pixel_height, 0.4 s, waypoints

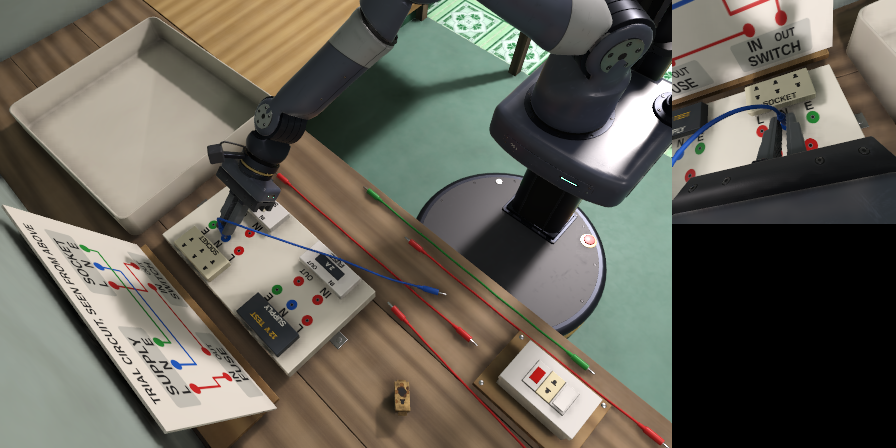R -247 794 473, -53 70 -48, -68 0 73, 9. Camera 853, -5 86 51, 100 6 0

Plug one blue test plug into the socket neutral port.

R227227050501500500491
